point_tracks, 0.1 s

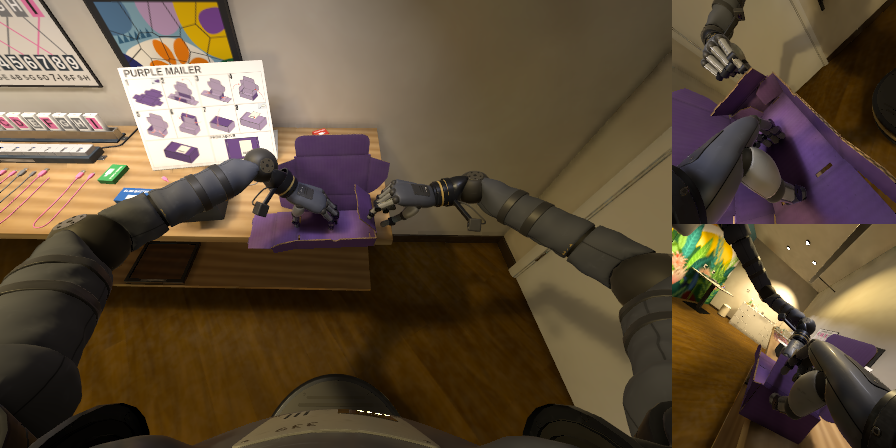R 104 -12 616, -64 50 59, -77 -37 -53, 19, tips 15 22 124, 15 70 125, 6 43 74, -10 40 66, -21 39 59. L -59 1 695, 1 57 82, -100 -6 6, 78, tips 17 1 124, 19 -92 125, 4 -92 125, -12 -93 122, -28 -94 107. Base. Head 0 52. Camera 1364, 0 -62 -79
0: (418.0, 189.9, 0.546)
1: (382.6, 221.1, 0.627)
2: (371.7, 215.1, 0.606)
3: (0.015, 0.022, 0.124)
4: (0.015, 0.070, 0.125)
5: (0.006, 0.043, 0.074)
6: (-0.010, 0.040, 0.066)
7: (-0.021, 0.039, 0.059)
10: (309.5, 194.8, 0.596)
11: (296.2, 222.4, 0.698)
12: (331.4, 224.6, 0.692)
13: (0.017, 0.001, 0.124)
14: (0.019, -0.092, 0.125)
15: (0.004, -0.092, 0.125)
16: (-0.012, -0.093, 0.122)
17: (-0.028, -0.094, 0.107)
base: (0.000, 0.000, 0.000)
head: (0.001, 0.908)

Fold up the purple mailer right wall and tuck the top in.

0: (410.1, 194.9, 0.559)
1: (378.4, 225.5, 0.643)
2: (366.7, 219.9, 0.622)
3: (0.014, 0.023, 0.124)
4: (0.015, 0.073, 0.126)
7: (-0.021, 0.040, 0.060)
10: (309.2, 199.5, 0.608)
11: (298.5, 226.3, 0.709)
12: (327.7, 228.4, 0.704)
13: (0.015, -0.002, 0.125)
14: (0.021, -0.091, 0.125)
15: (0.004, -0.091, 0.125)
17: (-0.027, -0.094, 0.108)
head: (-0.001, 0.908)
